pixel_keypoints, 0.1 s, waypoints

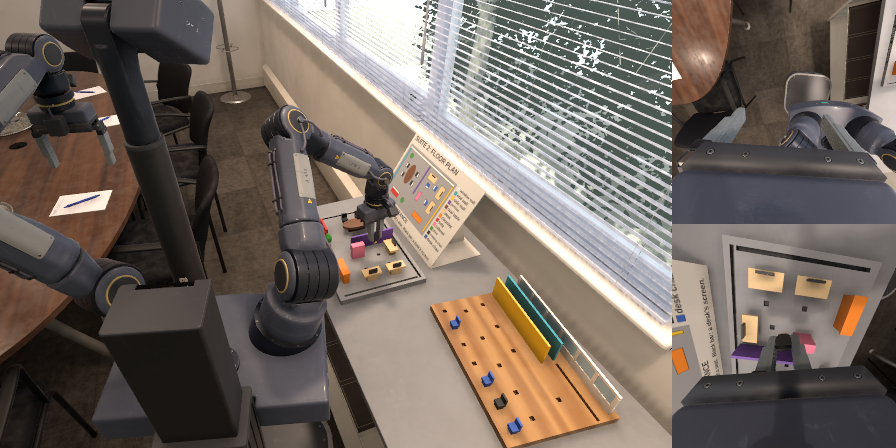R 121 34 1305, 2 79 61, -85 34 -40, 20. L -551 -139 913, 2 79 62, 100 -6 5, 110. Base. Camera 958, -2 -79 -62

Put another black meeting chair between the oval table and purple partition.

R527453533530499527523501535 L224324499 B500499500
